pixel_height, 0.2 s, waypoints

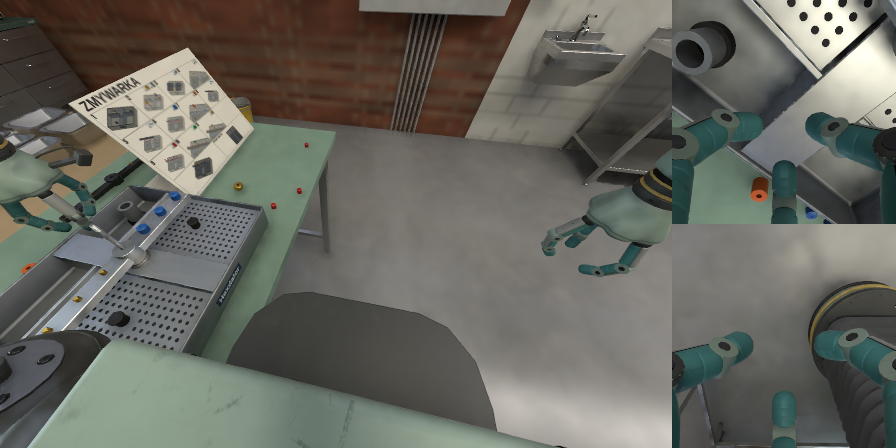R 451 370 227, 0 100 0, -66 0 -75, 48, tips 0 -32 147, 28 16 147, -28 16 147. L -522 349 292, 0 100 0, 89 0 -46, 34, tips 0 25 147, 22 -12 146, -22 -12 147. Base. Camera 472, 0 78 63, 100 0 0

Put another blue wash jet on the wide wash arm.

R570252102500500500501t500500500i500500500m499499500 L078219123500500500499t500500500i500501500m500500500 B476499499
